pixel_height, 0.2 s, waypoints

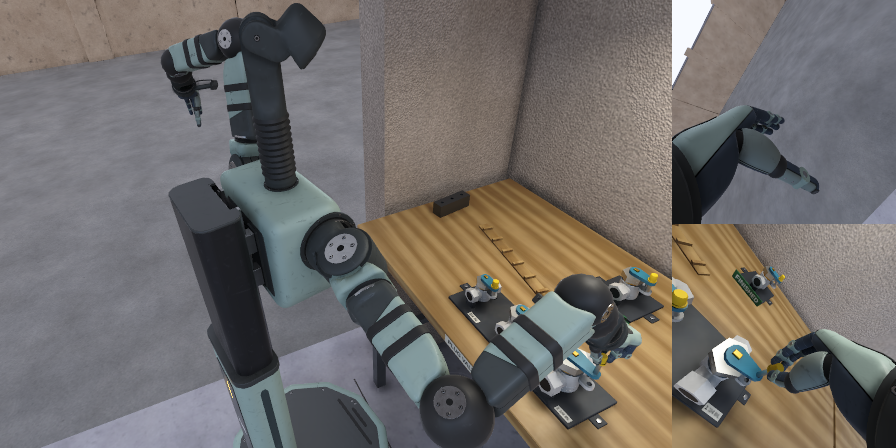R 425 666 488, 4 100 1, 92 -4 39, 6, tips 13 30 104, 20 48 105, 6 49 105, -8 36 47. L -457 491 1290, -1 100 2, 25 3 -97, 81, tips 13 10 103, 18 -89 104, 3 -89 105, -11 -90 102. Base. Camera 810, -4 58 81, 100 7 0

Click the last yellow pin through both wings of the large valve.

R601357140500500501494t502513496i499493497m500493497r500500500 L198117319 B500500500
